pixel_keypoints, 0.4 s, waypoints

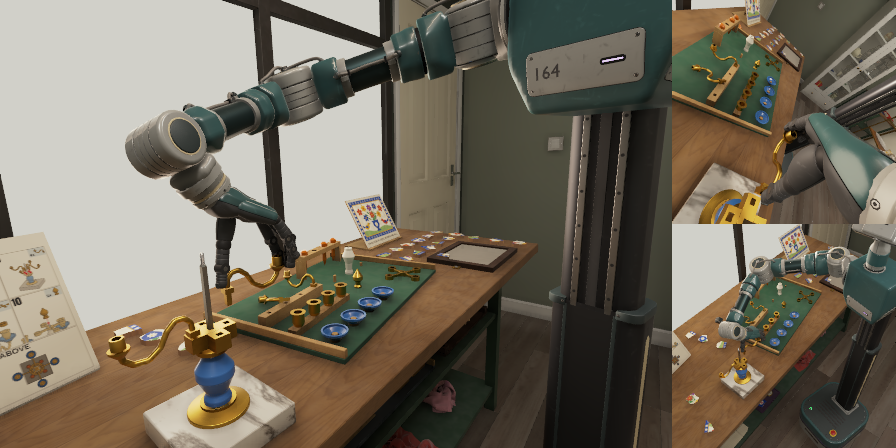R -129 70 578, 9 97 21, 70 -21 68, 96, tips 15 -9 124, 21 104 125, 4 104 125, -12 99 122, -28 99 105. Base. Camera 399, -4 -98 -19

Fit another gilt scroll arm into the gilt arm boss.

R402467478383599483439567476t500516503i498490503m502493501r500500500l500500500 B500501500
